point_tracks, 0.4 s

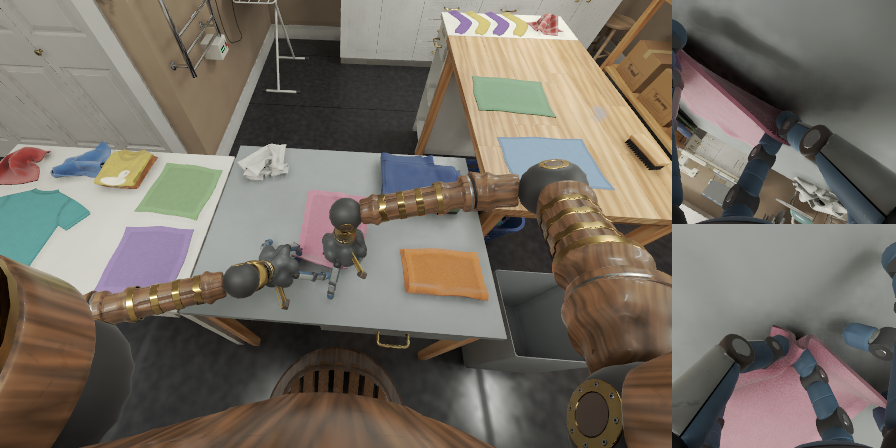R 23 126 907, 0 52 85, -94 -29 18, 0, tips 0 -5 178, 116 0 177, 6 15 178, -115 0 177. L -129 114 914, 33 -6 94, -40 89 20, 0, tips 0 3 180, 115 0 177, -4 -15 181, -115 0 177. Base. Head 5 58. Camera 1672, 0 -53 -85
0: (343.2, 244.5, 0.805)
1: (345.1, 262.3, 0.905)
2: (339.3, 260.4, 0.909)
3: (0.000, -0.005, 0.178)
4: (0.116, 0.000, 0.177)
5: (0.006, 0.015, 0.178)
6: (-0.115, 0.000, 0.177)
10: (276.9, 265.0, 0.801)
11: (294.9, 260.1, 0.916)
12: (297.1, 254.8, 0.912)
13: (0.000, 0.003, 0.180)
14: (0.115, 0.000, 0.177)
15: (-0.004, -0.015, 0.181)
16: (-0.115, 0.000, 0.177)
base: (0.000, 0.000, 0.000)
head: (0.087, 1.013)

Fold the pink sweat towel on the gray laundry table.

0: (343.3, 244.6, 0.805)
1: (351.3, 264.4, 0.901)
2: (333.4, 258.4, 0.913)
3: (0.000, -0.036, 0.180)
4: (0.141, 0.000, 0.162)
5: (0.000, 0.038, 0.179)
6: (-0.140, 0.000, 0.163)
10: (276.4, 264.8, 0.800)
11: (292.6, 264.9, 0.919)
12: (299.0, 249.5, 0.907)
13: (0.000, 0.037, 0.179)
14: (0.141, 0.000, 0.162)
15: (0.000, -0.038, 0.179)
16: (-0.140, 0.000, 0.163)
head: (0.085, 1.013)
